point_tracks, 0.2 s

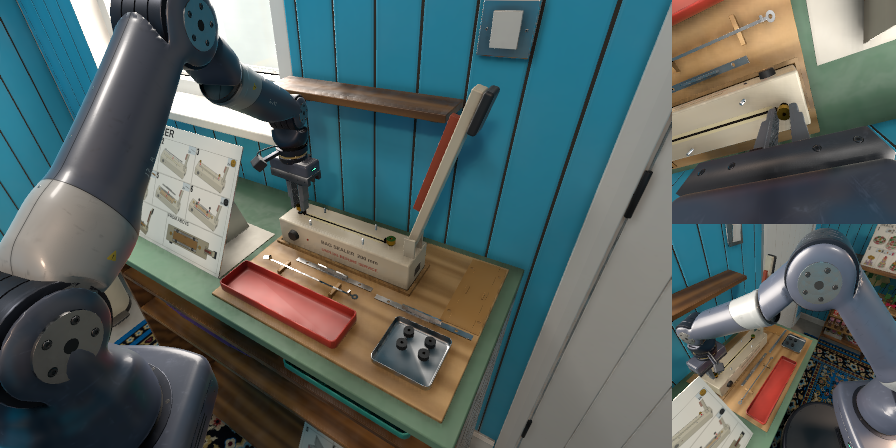R -87 -49 915, 6 81 59, -81 -31 50, 18. Base. Camera 600, -6 -81 -59
0: (292.4, 156.8, 0.844)
1: (304.9, 204.6, 0.905)
2: (292.7, 200.2, 0.924)
base: (0.000, 0.000, 0.000)

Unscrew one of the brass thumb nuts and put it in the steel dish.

0: (292.3, 156.7, 0.843)
1: (304.7, 204.3, 0.905)
2: (292.9, 200.4, 0.923)
